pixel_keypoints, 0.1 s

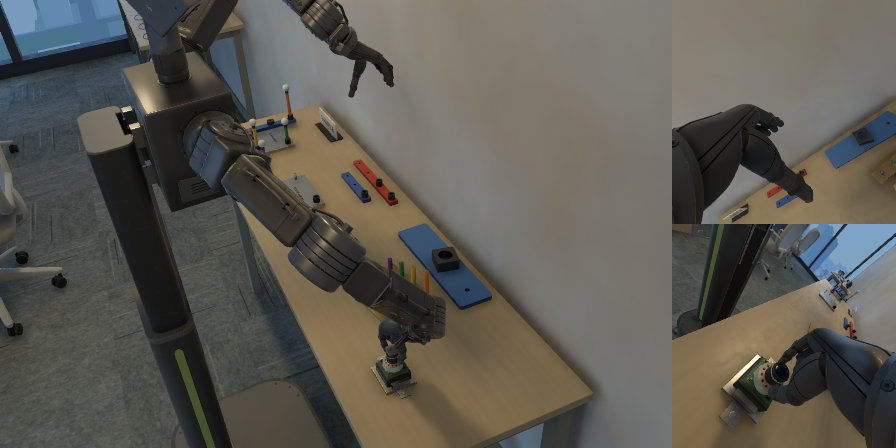R 120 272 1331, 8 81 59, -52 -47 71, 18, tips 10 18 104, 16 60 106, 5 38 58, -8 35 52, -18 34 47. L 80 -309 1439, 9 81 58, -90 32 -29, 81, tips 13 10 103, 18 -89 104, 3 -90 105, -11 -90 102, -24 -88 86. Base. Camera 1079, -9 -81 -58

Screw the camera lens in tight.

R554630500560698502552685498t486507500i513493500m500500500l500500500 L531219500514304500553287500 B500500500
